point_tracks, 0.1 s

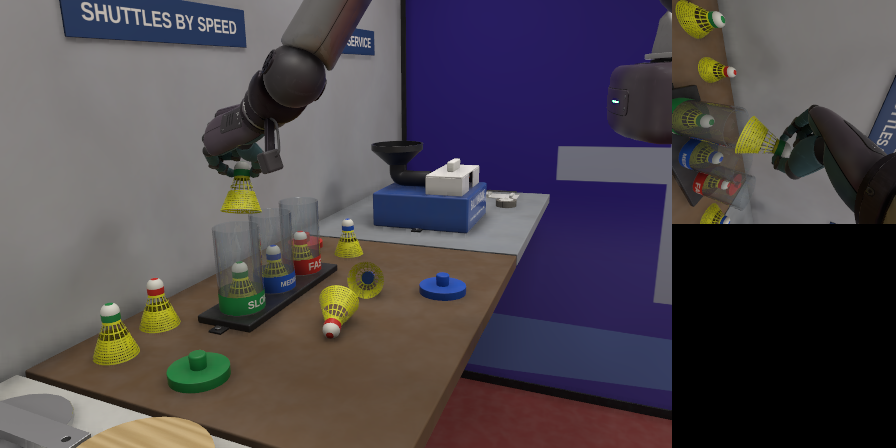R -151 -83 863, 7 42 90, -100 -1 8, 12, tips 15 26 124, 15 64 125, 7 44 69, -10 41 61, -22 40 56. Base. Camera 1172, -4 -97 -25
0: (220.0, 126.3, 0.755)
1: (249.5, 170.3, 0.862)
2: (229.5, 170.3, 0.864)
3: (0.015, 0.026, 0.124)
4: (0.015, 0.064, 0.125)
5: (0.007, 0.044, 0.069)
6: (-0.010, 0.041, 0.061)
7: (-0.022, 0.040, 0.056)
base: (0.000, 0.000, 0.000)

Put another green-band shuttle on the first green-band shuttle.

0: (210.4, 133.6, 0.757)
1: (237.0, 173.3, 0.868)
2: (224.6, 173.7, 0.869)
3: (0.015, 0.031, 0.123)
4: (0.015, 0.060, 0.124)
7: (-0.021, 0.039, 0.056)
base: (0.000, 0.000, 0.001)
